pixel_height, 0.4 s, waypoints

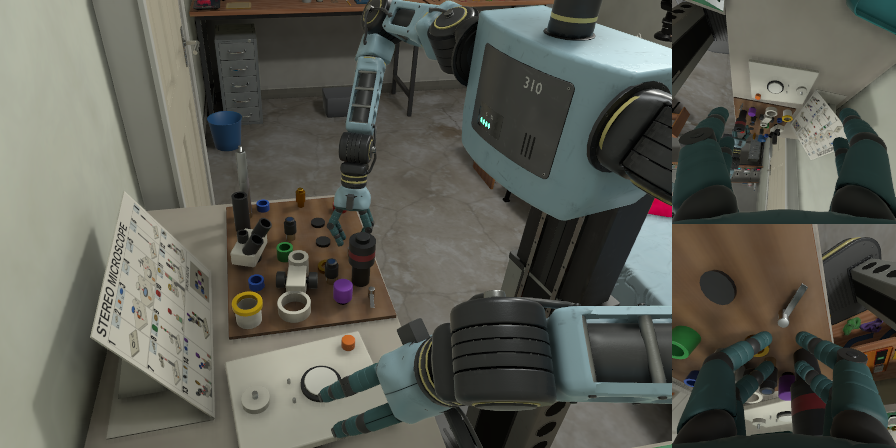R 42 735 952, -4 97 -26, 98 -1 -18, 24, tips 19 -20 131, 19 20 131, -19 20 131, -19 -20 131. L 63 464 338, -25 84 49, -89 0 -46, 112, tips 19 66 131, 19 -66 131, -19 -66 131, -19 66 131. Base. Camera 811, 1 59 81, 100 -1 0

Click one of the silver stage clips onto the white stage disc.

R348249041500501501501t500500500i500500501m500500501r500500501 L388386347 B500500500
